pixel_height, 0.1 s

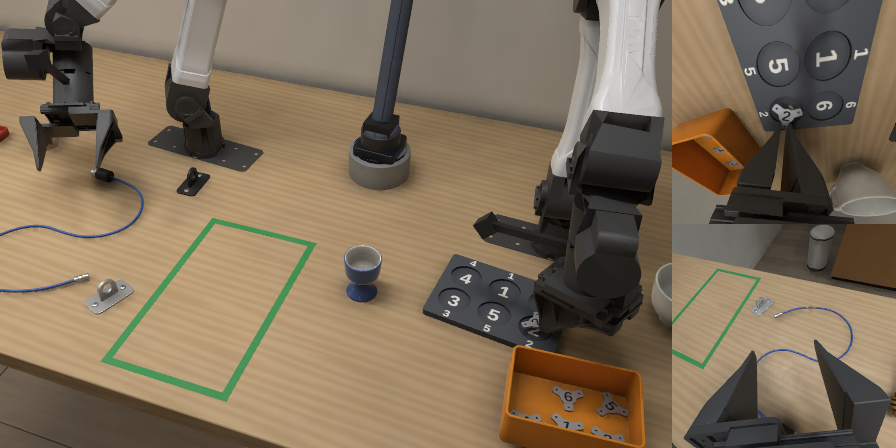R -376 551 784, 9 63 -77, -98 -7 -17, 75. L 261 632 557, 8 99 -11, 75 2 66, 8. Camera 662, 0 65 76, 100 0 0

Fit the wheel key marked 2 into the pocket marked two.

L544324024500500500492
